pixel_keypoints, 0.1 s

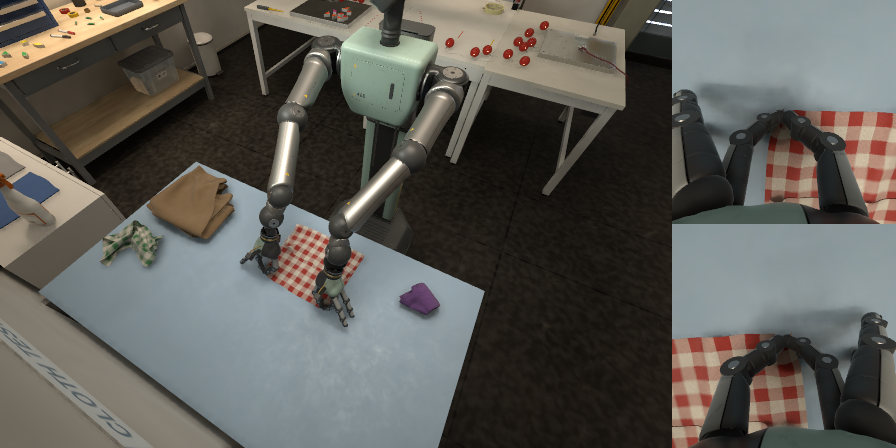R -250 165 1133, -20 80 56, -85 -43 31, 0, tips 0 -7 144, 23 89 140, 0 4 147, -23 89 140. L -41 269 1055, -20 80 56, -84 -44 32, 0, tips 0 6 145, 23 -96 135, 0 -5 148, -23 -95 135. Base. Camera 1824, 0 -60 -80

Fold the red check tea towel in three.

R432529499431569500427565500t500511494i500497502m500479489r500497502 L494581501484617501489622501t500486493i500506504m500523488r500507504 B500500500
